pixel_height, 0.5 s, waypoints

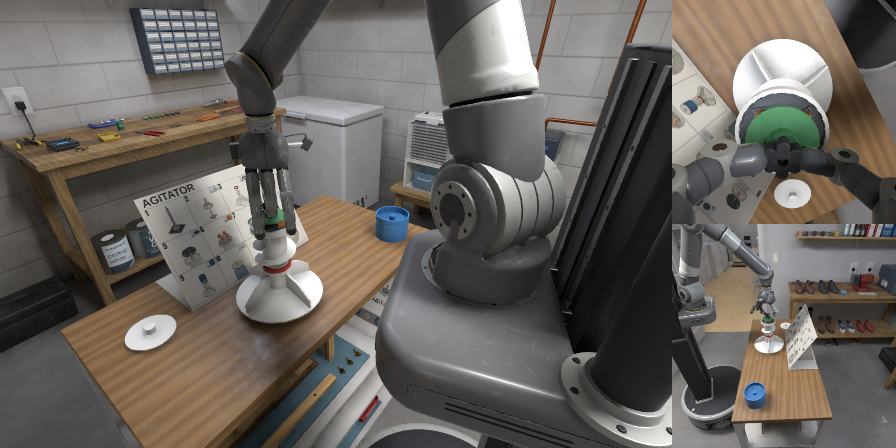R -150 344 685, 0 100 -1, 25 -1 -97, 23, tips 0 -25 157, 30 114 165, 0 21 159, -30 114 165. Base. Camera 605, -1 49 87, 100 1 0

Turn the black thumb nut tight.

R269207262501615499485t500511495i500484509m500481491r500484509 B500500500
